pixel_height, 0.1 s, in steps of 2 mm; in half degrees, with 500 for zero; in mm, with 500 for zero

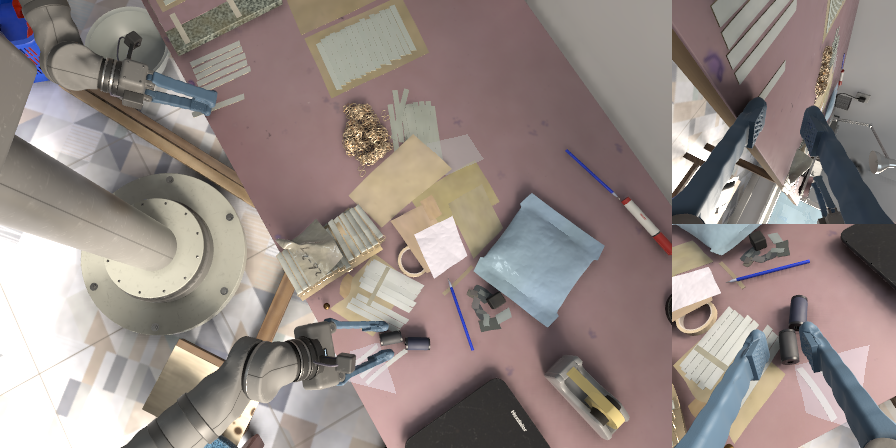R 75 937 -18, 77 62 15, 18 0 -98, 31. L -261 976 447, 91 40 -11, 40 -92 -5, 35. Camera 1750, 0 98 20, 100 0 0

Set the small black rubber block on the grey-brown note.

L197102391499499499501
